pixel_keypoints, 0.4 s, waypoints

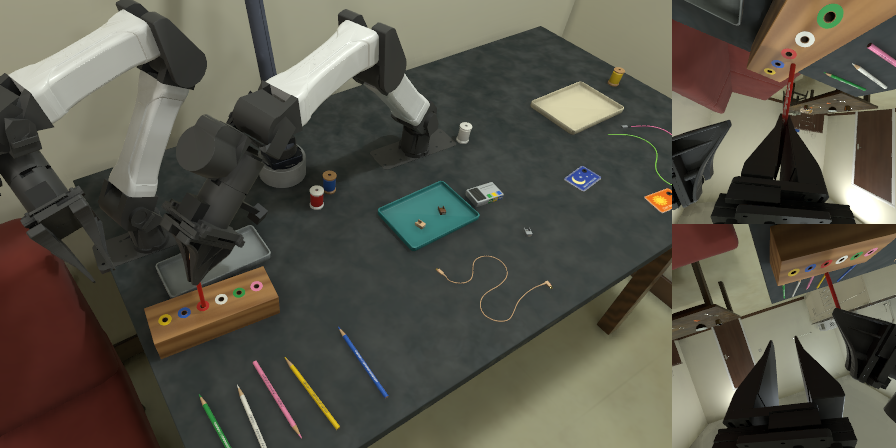R -335 64 732, 60 80 -6, 76 -55 34, 28. L -203 76 750, -51 85 7, 77 49 -41, 6. Camera 1507, 3 -67 -74

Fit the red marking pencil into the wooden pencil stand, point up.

R217466500249581500280552500 L402472503366584506358573503
